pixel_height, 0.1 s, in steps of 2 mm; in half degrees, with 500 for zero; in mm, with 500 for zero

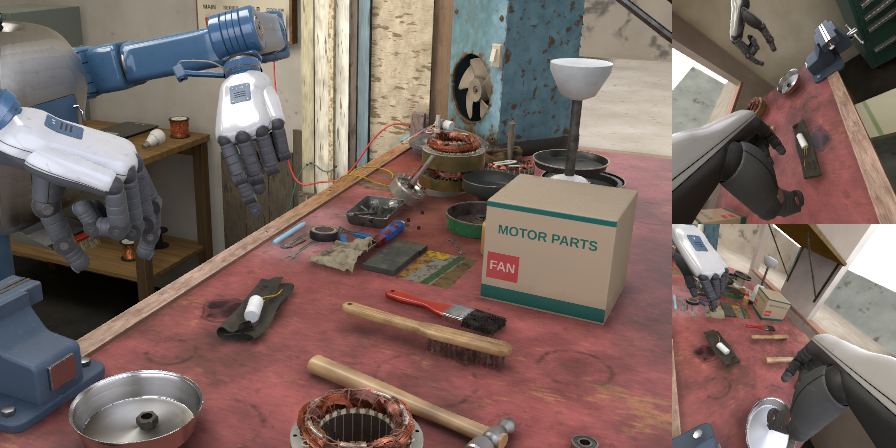R -262 350 871, 8 98 16, 97 -11 20, 33, tips 21 29 176, 22 104 178, 9 62 106, -14 58 93, -31 55 85. L -132 406 1266, 23 97 4, 0 -4 100, 47, tips 21 -20 177, 21 -113 178, 9 -62 105, -14 -57 94, -30 -55 84. Camera 1452, 0 34 94, 100 0 0

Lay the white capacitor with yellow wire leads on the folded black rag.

done
